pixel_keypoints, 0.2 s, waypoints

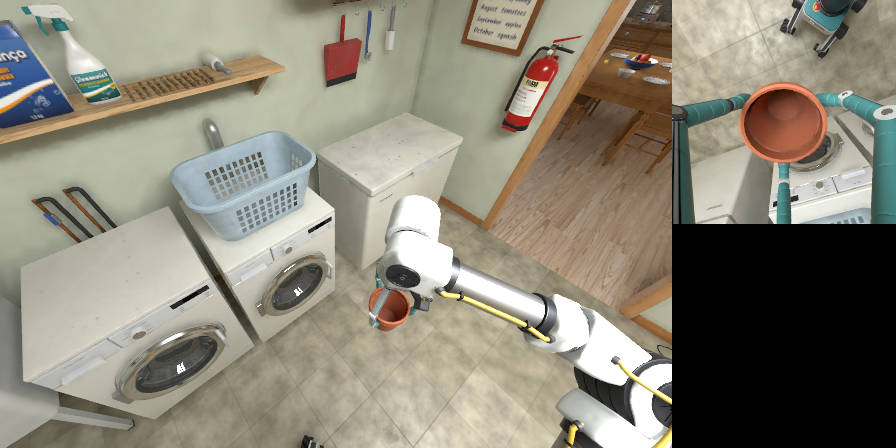R 125 200 640, 1 68 73, -98 -15 15, 83, tips 0 -49 199, 42 23 199, -41 24 199. Base. Head 13 47. Camera 894, 0 -68 -73

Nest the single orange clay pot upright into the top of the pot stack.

R559584498570629501533618497t500509499i489492499m511493499 B489445438
